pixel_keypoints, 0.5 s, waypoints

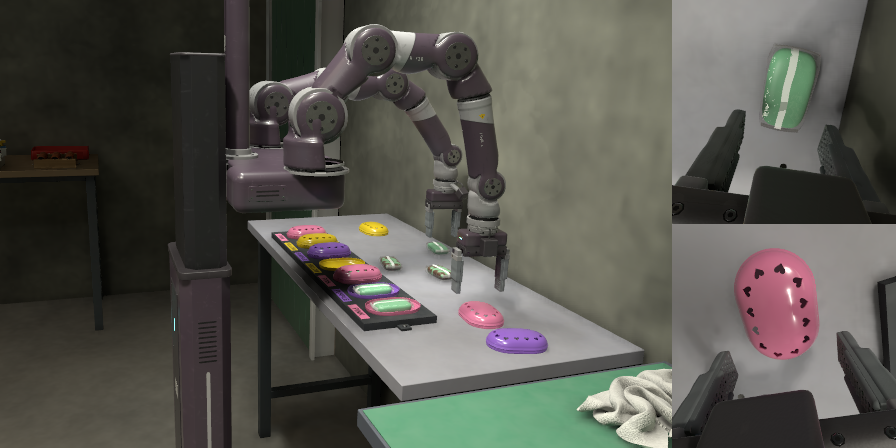R 307 133 1424, -3 97 24, -98 2 -21, 90. L 303 24 1887, -3 97 24, 98 -2 21, 66. Base. Camera 520, 3 -97 -23

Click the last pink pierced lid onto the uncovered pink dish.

R645544497665622497618626498 L603471517614529518587531516 B500500500
